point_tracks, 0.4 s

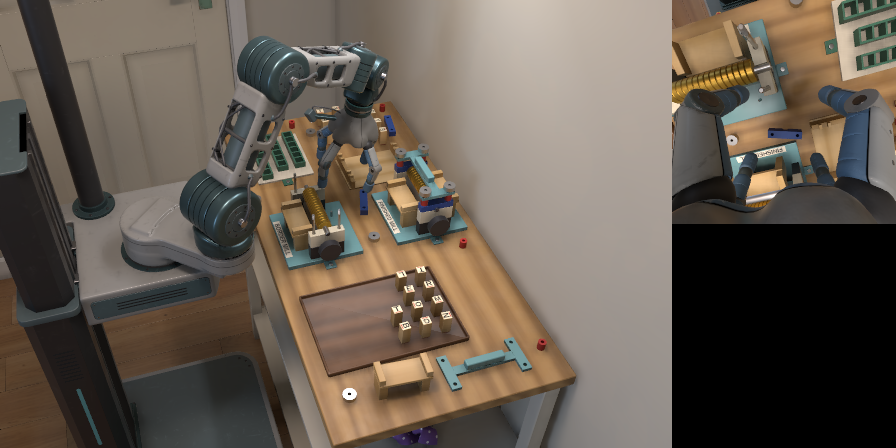R 19 -123 1660, -17 73 66, 67 -41 62, 123, tips 0 -71 158, 71 0 157, 0 71 158, -71 0 157. Base. Camera 1141, 0 -74 -68
0: (353.1, 124.8, 1.580)
1: (322.1, 180.2, 1.615)
2: (363.8, 157.2, 1.704)
3: (0.000, -0.071, 0.158)
4: (0.071, 0.000, 0.157)
5: (0.000, 0.071, 0.158)
6: (-0.071, 0.000, 0.157)
base: (0.000, 0.000, 0.000)

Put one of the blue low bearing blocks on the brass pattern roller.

0: (352.9, 135.0, 1.600)
1: (322.2, 189.6, 1.635)
2: (363.5, 166.3, 1.724)
4: (0.071, 0.000, 0.158)
6: (-0.071, 0.000, 0.158)
